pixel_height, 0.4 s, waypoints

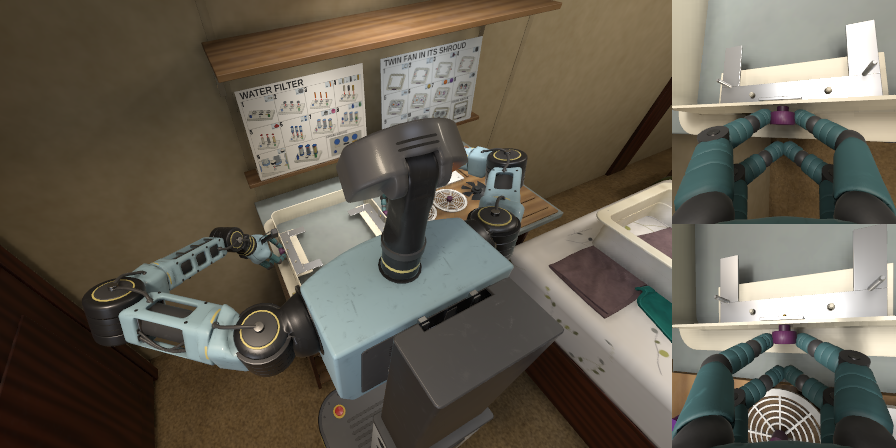R 150 782 803, -25 89 -37, -39 26 88, 19, tips 19 -17 130, 19 18 131, -19 6 127, -19 -6 127. L -237 785 635, 38 83 42, 39 26 -88, 19, tips 18 16 130, 19 -19 131, -19 -6 127, -19 6 127. Base. Camera 828, -4 72 70, 100 6 0

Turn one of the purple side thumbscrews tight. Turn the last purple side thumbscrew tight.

R391212045465500484487t500499500i500501500m500501500r500499500 L276253043536502513499t500501499i500499500m500499500r500501500 B500500500
